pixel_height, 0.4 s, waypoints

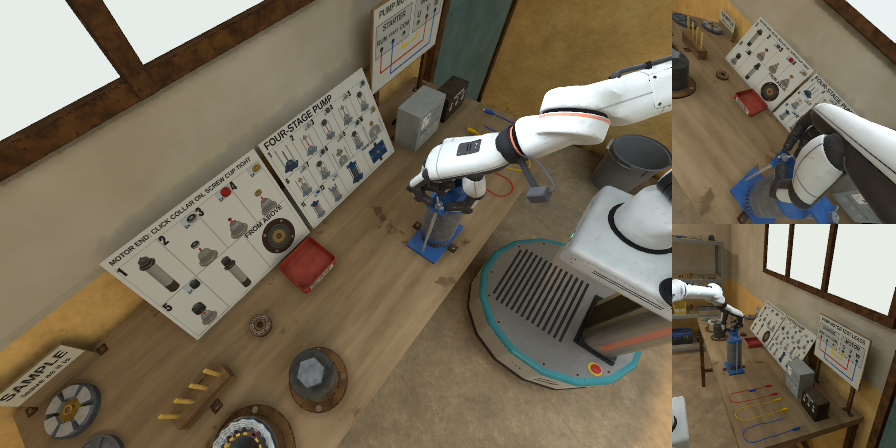R 187 573 397, -2 100 0, -93 -1 37, 13, tips 24 42 155, 24 91 157, 9 62 105, -14 57 94, -30 55 85. Base. Camera 802, -7 84 53, 100 8 0

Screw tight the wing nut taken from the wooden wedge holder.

R438205228500500500492t500505500i501492500m500500500r500500499l500500500 B500500500
